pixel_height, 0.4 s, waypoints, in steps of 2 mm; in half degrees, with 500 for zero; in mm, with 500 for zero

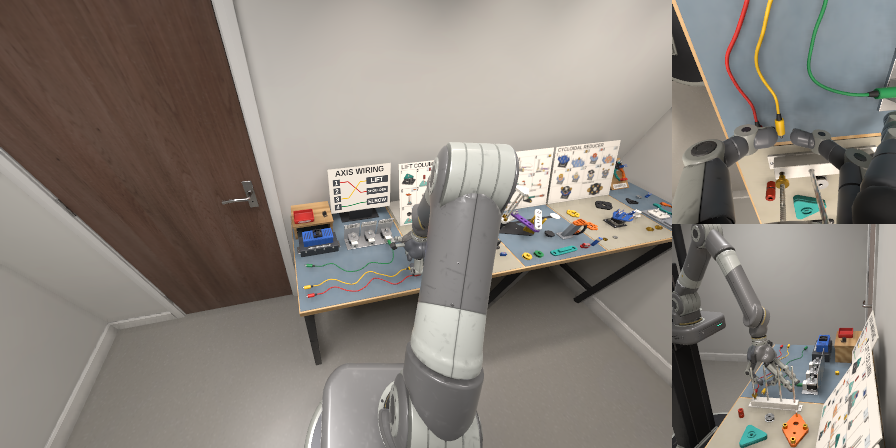R 309 768 541, 6 100 4, -7 -4 100, 14, tips 0 -20 158, 30 125 157, 0 18 160, -30 125 157. Camera 1653, 0 71 71, 100 0 0

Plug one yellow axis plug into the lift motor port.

R407264430494508499500t500499500i500500500m500499500r500500500
